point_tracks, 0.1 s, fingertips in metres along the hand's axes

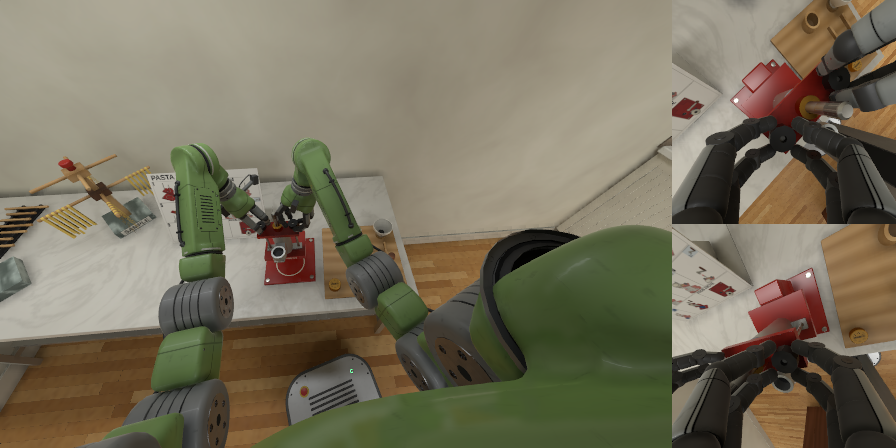R -134 -6 701, -30 59 75, 92 38 7, 16, tips 19 -16 146, 18 16 147, -18 15 147, -18 -16 147. L -236 1 696, 31 54 78, 73 39 -56, 15, tips 18 15 146, 18 -16 146, -18 -17 146, -18 16 146. Base. Camera 846, 0 -59 -81
0: (299.1, 195.0, 0.611)
1: (286.7, 218.8, 0.699)
2: (297.4, 223.2, 0.702)
3 thumb: (0.019, -0.016, 0.146)
4 index: (0.018, 0.016, 0.147)
5 middle: (-0.018, 0.015, 0.147)
6 ring: (-0.018, -0.016, 0.147)
10: (233.7, 199.2, 0.602)
11: (262.3, 225.6, 0.686)
12: (256.1, 221.2, 0.706)
13 thumb: (0.018, 0.015, 0.146)
14 index: (0.018, -0.016, 0.146)
15 middle: (-0.018, -0.017, 0.146)
16 ring: (-0.018, 0.016, 0.146)
base: (0.000, 0.000, 0.000)

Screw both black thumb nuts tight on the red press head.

0: (297.2, 196.1, 0.613)
1: (288.0, 220.4, 0.704)
2: (296.5, 223.9, 0.705)
3 thumb: (0.019, -0.014, 0.146)
4 index: (0.018, 0.013, 0.147)
5 middle: (-0.018, 0.012, 0.147)
6 ring: (-0.018, -0.012, 0.147)
10: (236.7, 199.6, 0.605)
11: (262.4, 226.2, 0.692)
12: (257.4, 222.1, 0.707)
13 thumb: (0.018, 0.011, 0.146)
14 index: (0.018, -0.012, 0.146)
15 middle: (-0.018, -0.018, 0.146)
16 ring: (-0.018, 0.012, 0.146)
